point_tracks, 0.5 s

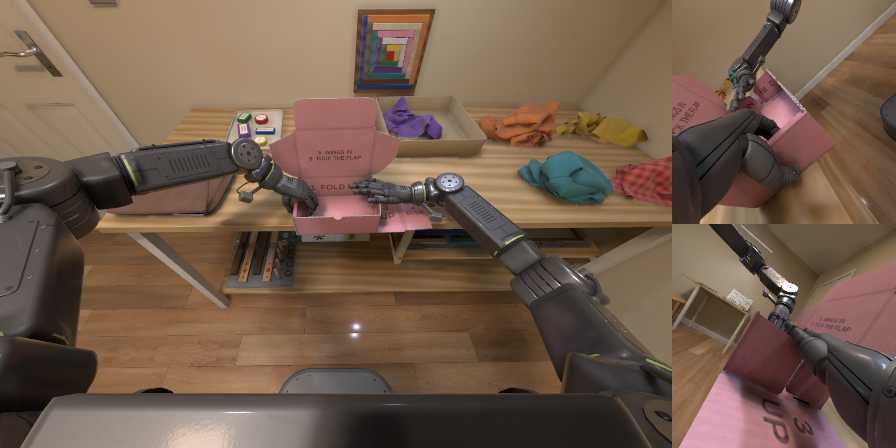R 100 -39 633, -64 52 56, -76 -54 -37, 25, tips 48 87 63, 22 120 82, 3 129 86, -15 122 82, -35 101 71. L -93 -32 610, 7 61 79, -100 5 5, 29, tips 13 -20 104, 17 -60 105, 3 -61 105, -10 -59 102, -23 -59 92. Base. Head 0 52. Camera 1292, 0 -61 -79
0: (405.3, 182.8, 0.565)
1: (376.1, 213.7, 0.641)
2: (364.9, 204.7, 0.624)
3: (0.048, 0.087, 0.063)
4: (0.022, 0.120, 0.082)
5: (0.003, 0.129, 0.086)
6: (-0.015, 0.122, 0.082)
7: (-0.035, 0.101, 0.071)
10: (290.9, 177.2, 0.516)
11: (292.0, 211.8, 0.612)
12: (309.6, 210.8, 0.609)
13: (0.013, -0.020, 0.104)
14: (0.017, -0.060, 0.105)
15: (0.003, -0.061, 0.105)
16: (-0.010, -0.059, 0.102)
17: (-0.023, -0.059, 0.092)
base: (0.000, 0.000, 0.000)
head: (0.000, 0.907)

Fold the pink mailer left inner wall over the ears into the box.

0: (404.9, 182.4, 0.568)
1: (375.8, 214.1, 0.640)
2: (364.7, 205.0, 0.625)
3: (0.047, 0.087, 0.063)
5: (0.003, 0.129, 0.085)
6: (-0.014, 0.121, 0.081)
7: (-0.036, 0.100, 0.073)
10: (289.8, 177.5, 0.523)
11: (294.1, 211.5, 0.618)
12: (304.1, 211.0, 0.617)
13: (0.014, -0.033, 0.101)
14: (0.017, -0.047, 0.103)
15: (0.003, -0.054, 0.104)
16: (-0.010, -0.058, 0.102)
17: (-0.023, -0.054, 0.092)
